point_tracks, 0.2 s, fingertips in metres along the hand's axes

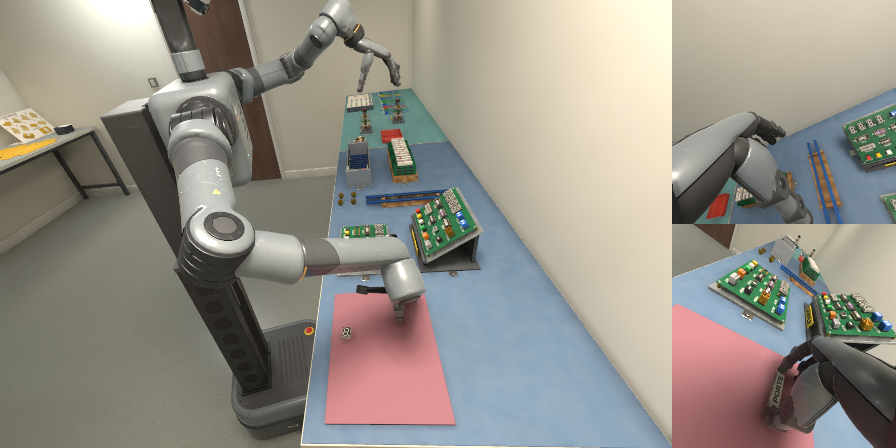R 171 214 793, 12 82 56, 30 -57 77, 32, tips 17 13 124, 27 80 125, 6 44 75, -13 41 67. L 131 -430 942, 12 82 56, -97 22 -11, 96, tips 17 13 122, 29 -106 123, 6 -107 125, -18 -107 121. Base. Camera 1509, -12 -82 -56
0: (401.0, 271.5, 0.726)
1: (399.7, 313.3, 0.773)
2: (402.4, 297.8, 0.813)
3 thumb: (0.017, 0.013, 0.124)
4 index: (0.027, 0.080, 0.125)
5 middle: (0.006, 0.044, 0.075)
6 ring: (-0.013, 0.041, 0.067)
10: (375.6, 38.4, 0.875)
11: (359.5, 86.8, 0.935)
12: (395.4, 80.3, 0.948)
13 thumb: (0.017, 0.013, 0.122)
14 index: (0.029, -0.106, 0.123)
15 middle: (0.006, -0.107, 0.125)
16 ring: (-0.018, -0.107, 0.121)
base: (0.000, 0.000, 0.000)

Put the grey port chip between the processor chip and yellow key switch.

0: (401.0, 272.0, 0.726)
1: (399.8, 313.7, 0.773)
2: (402.4, 298.5, 0.812)
3 thumb: (0.017, 0.014, 0.124)
4 index: (0.027, 0.077, 0.125)
10: (375.7, 38.5, 0.875)
11: (359.6, 86.8, 0.935)
12: (395.5, 80.4, 0.948)
